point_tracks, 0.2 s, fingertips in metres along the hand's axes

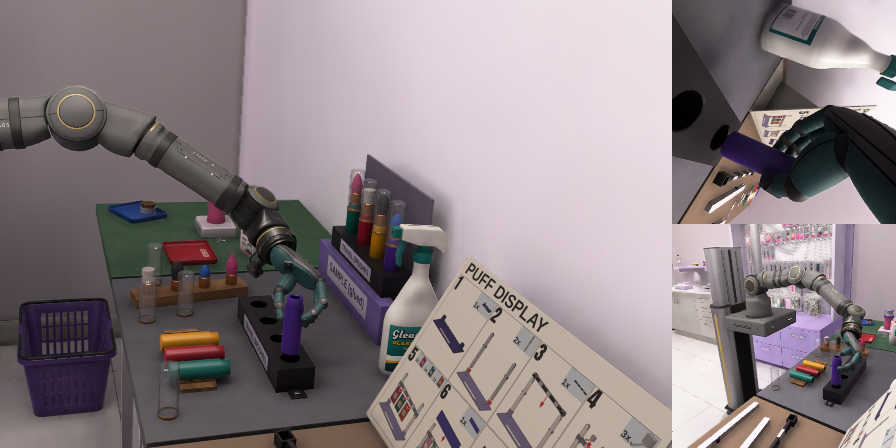R -62 137 1200, -18 74 -65, 98 13 -12, 23, tips 13 21 104, 18 56 105, 3 57 105. Base. Camera 623, 9 -94 -32
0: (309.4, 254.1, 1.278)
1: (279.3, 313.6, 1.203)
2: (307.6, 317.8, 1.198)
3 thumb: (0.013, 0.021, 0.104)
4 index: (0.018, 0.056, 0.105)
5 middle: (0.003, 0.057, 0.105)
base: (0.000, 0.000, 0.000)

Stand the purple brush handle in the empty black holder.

0: (308.9, 254.9, 1.279)
1: (283.9, 315.3, 1.202)
2: (302.4, 318.0, 1.199)
3 thumb: (0.014, 0.032, 0.102)
4 index: (0.017, 0.048, 0.103)
5 middle: (0.003, 0.054, 0.104)
